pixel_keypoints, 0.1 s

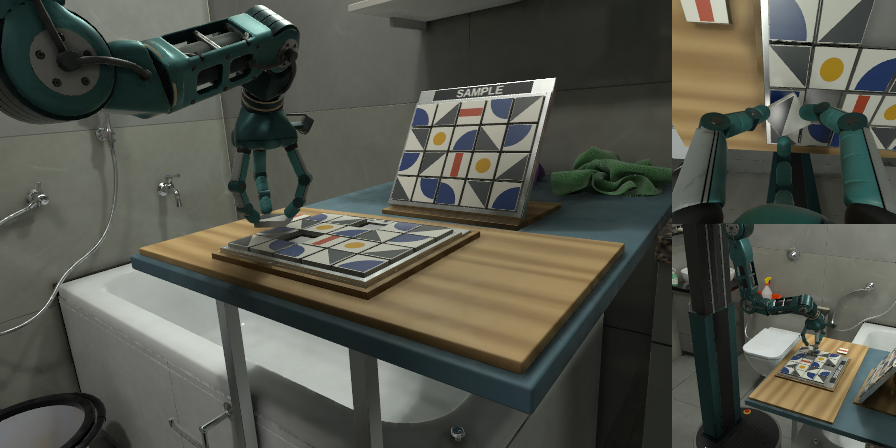R -100 -23 706, 5 97 25, 35 22 -91, 43, tips 0 -28 152, 26 15 152, -27 16 153. Base. Camera 211, -8 -97 -24

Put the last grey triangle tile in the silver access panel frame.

R434356486440472480443482496t500506498i496498499m509495497 B500500500
